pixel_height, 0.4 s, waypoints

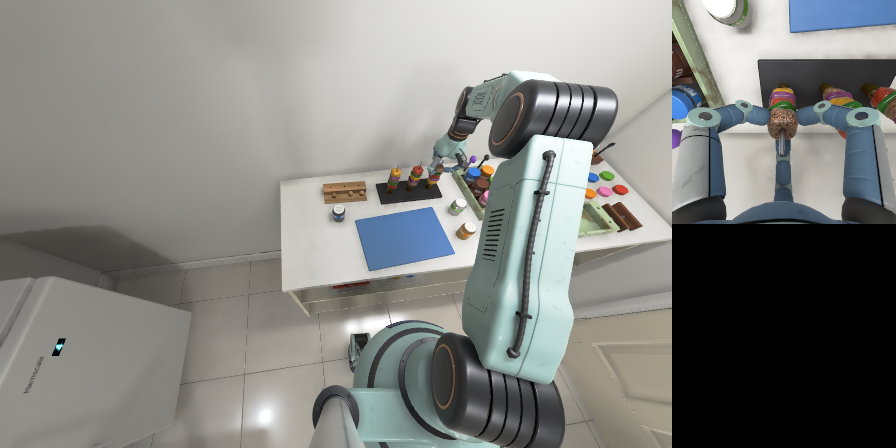R 371 614 575, 0 100 0, -92 0 38, 29, tips 0 -24 132, 20 11 132, -19 10 132. Base. Camera 731, 0 87 49, 100 0 0

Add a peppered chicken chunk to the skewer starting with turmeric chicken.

R437168117500500500501t500499500i501501500m499501500
